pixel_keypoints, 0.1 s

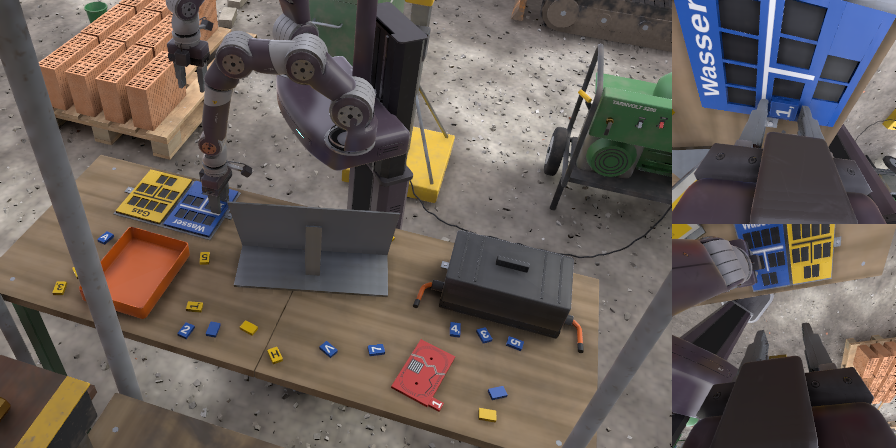R -382 -373 1692, -5 72 70, -96 -22 17, 50. L -335 -60 1832, -4 72 69, 30 -65 70, 45. Base. Camera 1270, 5 -72 -69

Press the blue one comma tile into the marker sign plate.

R352229500 L379417497 B500500500
